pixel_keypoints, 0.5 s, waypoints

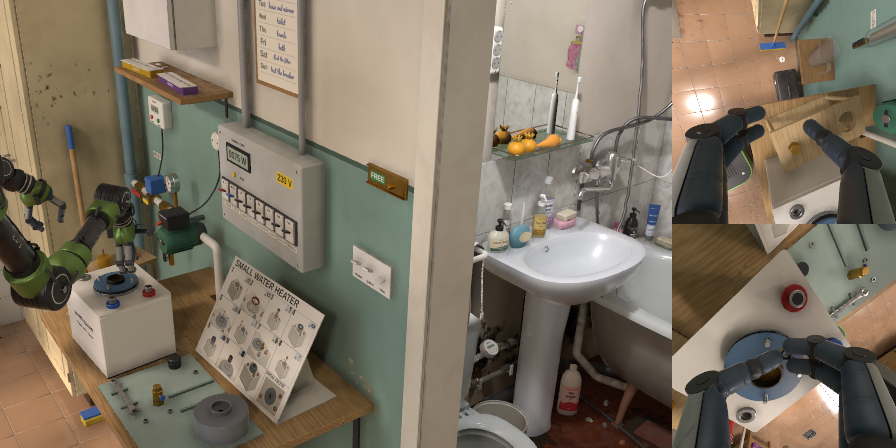R -568 132 2060, 7 96 26, 6 25 -97, 1, tips 0 -10 129, 12 8 131, -12 9 131. L -874 -6 2278, 10 73 68, 91 -34 23, 42, tips 0 30 146, 12 -28 146, -12 -29 147. Base. Camera 1207, 1 -92 -40

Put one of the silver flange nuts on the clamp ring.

R291507517295570509294571512t500500500i500499500m500499500 L201451500226489500203501499t500500499i500500500m500500500 B500500500
